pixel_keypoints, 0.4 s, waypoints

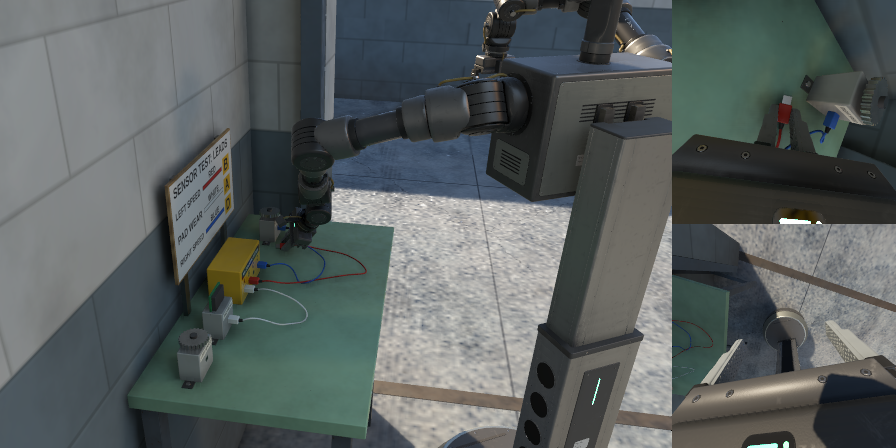R 472 -391 1802, -3 90 44, 93 -14 33, 110. L -152 61 1782, -50 51 70, -9 -84 54, 17. Camera 869, 3 -90 -44

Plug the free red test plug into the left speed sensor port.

R658248500 L469495505452520505452540498
